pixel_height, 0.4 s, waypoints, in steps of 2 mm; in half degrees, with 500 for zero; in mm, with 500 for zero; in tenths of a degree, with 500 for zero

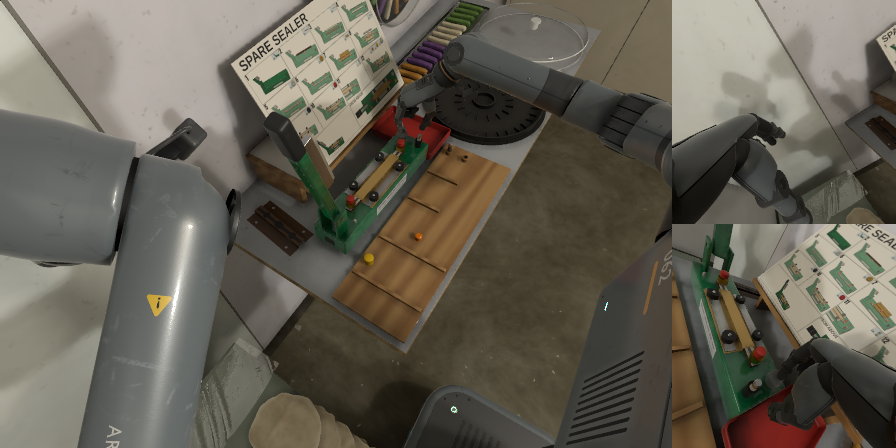R 142 714 769, -3 100 1, -100 -3 4, 19, tips 17 20 124, 25 68 123, 6 44 75, -13 40 67. L -243 348 204, 0 100 1, 85 0 -53, 96, tips 17 13 122, 29 -106 123, 6 -107 125, -18 -107 121. Base. Camera 1660, -6 83 56, 100 7 0

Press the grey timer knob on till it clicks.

R412123475499500496505t500499500i501511503m500500500r500500500 L125251656500500500500 B500500500
